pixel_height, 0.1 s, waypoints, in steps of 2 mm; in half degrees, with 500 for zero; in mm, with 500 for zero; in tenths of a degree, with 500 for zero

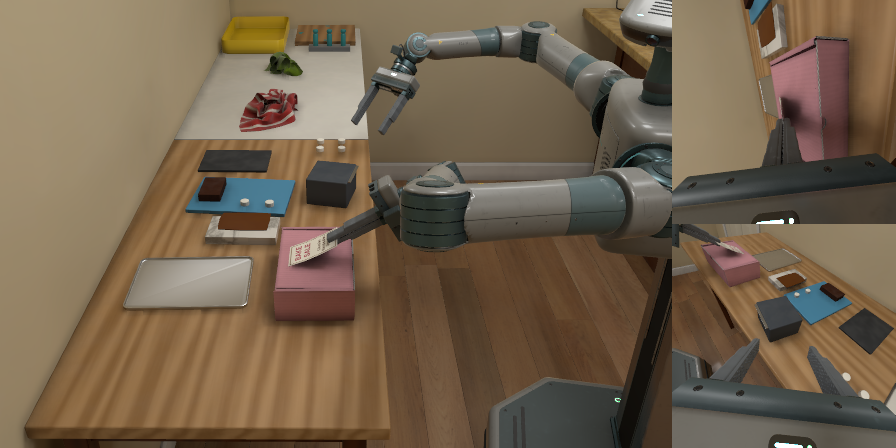R 88 738 1797, -53 67 -53, -71 0 71, 90. L -8 766 1244, -87 50 -1, 50 87 0, 0. Base. Camera 1708, 0 51 86, 100 1 0

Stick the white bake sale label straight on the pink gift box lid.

R368123485500499500500 L338250455500501500499 B500501500
